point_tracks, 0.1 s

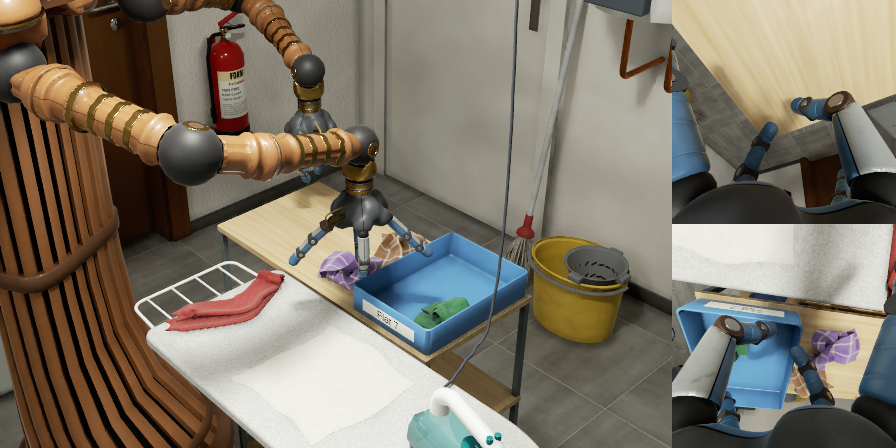R 55 83 2022, 3 86 52, -8 -51 86, 34, tips 0 -27 179, 146 0 157, 0 27 179, -143 0 160. L -62 -135 2442, 2 85 52, -50 46 -74, 34, tips 0 27 179, 146 0 157, 0 -27 179, -146 0 158. Base. Camera 2124, -2 -86 -52
0: (359.4, 213.5, 1.960)
1: (361.8, 268.2, 1.999)
2: (359.3, 254.6, 2.045)
3: (0.000, -0.027, 0.179)
4: (0.146, 0.000, 0.157)
5: (0.000, 0.027, 0.179)
6: (-0.143, 0.000, 0.160)
10: (309.6, 129.4, 2.380)
11: (305.8, 175.5, 2.422)
12: (316.5, 166.8, 2.462)
13: (0.000, 0.027, 0.179)
14: (0.146, 0.000, 0.157)
15: (0.000, -0.027, 0.179)
16: (-0.146, 0.000, 0.158)
base: (0.000, 0.000, 0.000)

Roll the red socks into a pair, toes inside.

0: (337.1, 215.0, 1.958)
1: (337.4, 269.9, 1.997)
2: (339.4, 256.1, 2.043)
5: (0.000, 0.026, 0.179)
6: (-0.147, 0.000, 0.156)
10: (309.6, 129.6, 2.380)
11: (305.9, 175.7, 2.422)
12: (316.6, 166.9, 2.462)
16: (-0.146, 0.000, 0.157)
